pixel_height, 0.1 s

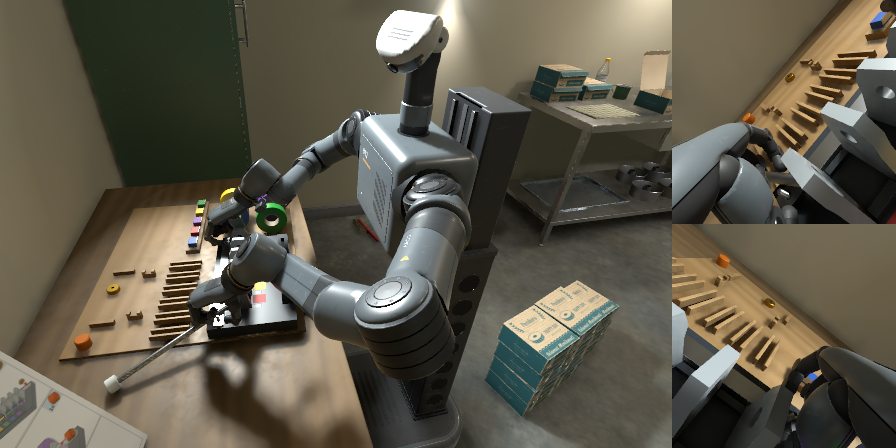R -288 634 828, -5 100 -2, -98 -5 -17, 7, tips 17 29 108, 25 60 110, 6 45 63, -14 43 56. L -242 629 548, -5 100 -7, 100 4 -6, 21, tips 18 -20 108, 26 -72 109, 6 -44 75, -13 -40 66. Base. Camera 673, 1 56 83, 100 -2 0

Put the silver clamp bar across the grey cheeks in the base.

R225242040500499500493t502513494i499488493m500500500r500500500 L212323043503517499499t500500500i500500500m500500500r500500500 B500500500
